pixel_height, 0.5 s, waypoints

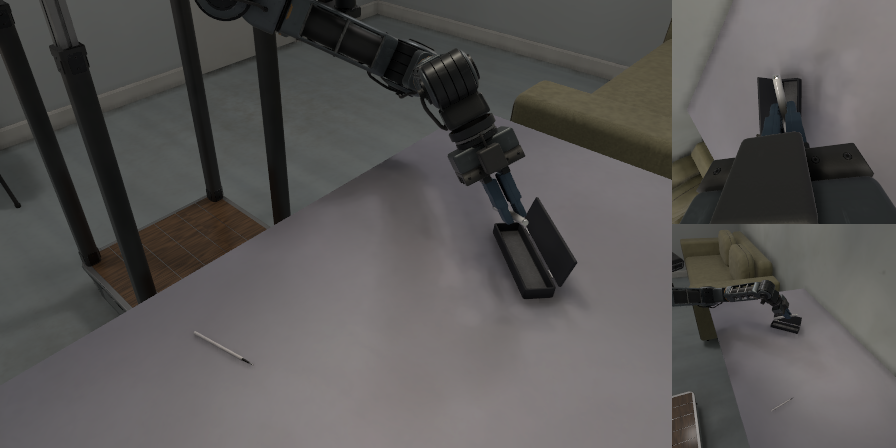R 261 519 685, 46 80 -39, -89 40 -22, 10. Camera 648, -1 62 79, 100 2 0

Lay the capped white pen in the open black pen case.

R528210130502504497497
